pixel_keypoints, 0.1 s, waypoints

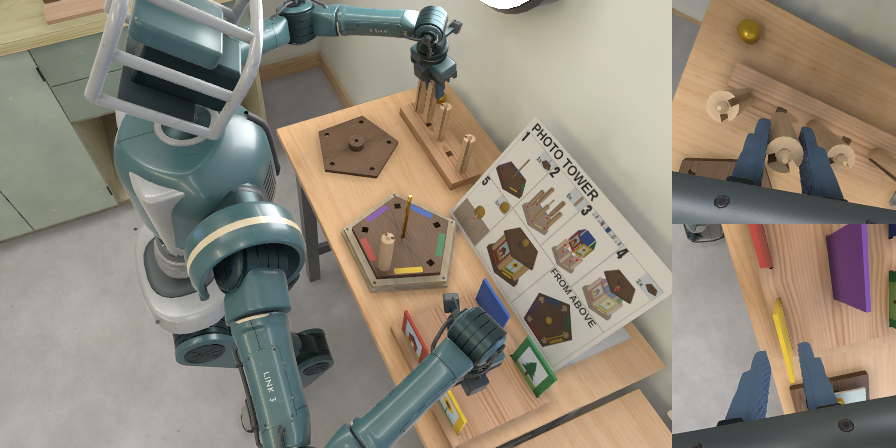R 196 260 886, 4 53 84, 92 -35 17, 26. L 242 -330 1306, 20 42 88, 57 69 -46, 26. Base. Camera 1052, -1 -56 -83

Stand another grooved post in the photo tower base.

R628695499604738500628722500 L589250486594304492589297483 B500500500
